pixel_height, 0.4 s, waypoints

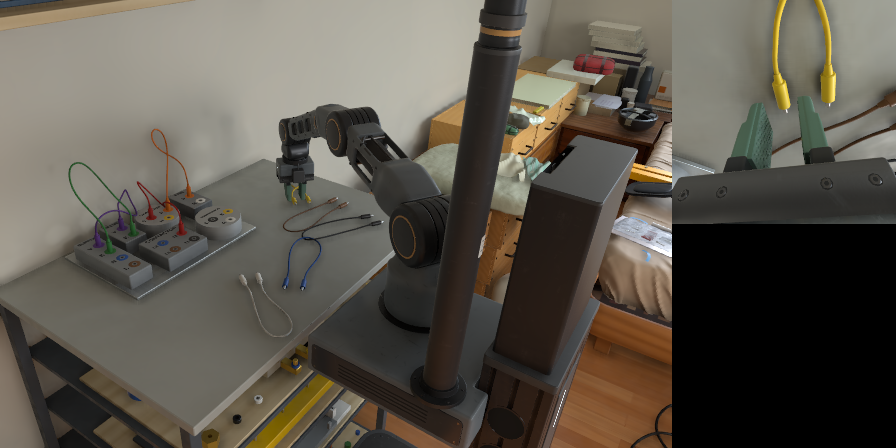R -88 738 1420, 0 100 0, 96 0 28, 27. Base. Camera 772, 2 50 86, 100 -4 0

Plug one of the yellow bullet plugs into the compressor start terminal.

R294198012500500500496 B500500500
